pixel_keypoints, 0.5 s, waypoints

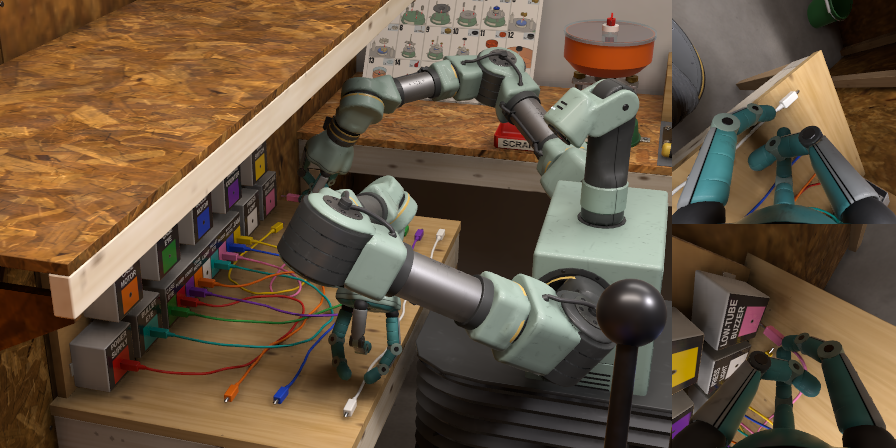R -62 -57 2018, -46 70 55, 79 60 -10, 14, tips 0 28 100, 6 3 143, -9 5 144. L 29 207 1467, -17 97 -17, -25 -21 -95, 29, tips 0 -28 102, 17 -10 146, -17 -10 146. Base. Camera 846, -1 -91 -42

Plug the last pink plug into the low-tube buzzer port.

R494388504459452501468461502t500500500i492499496m508499496 L533593500515716498523720501t500500500i500500500m500500500 B500500500
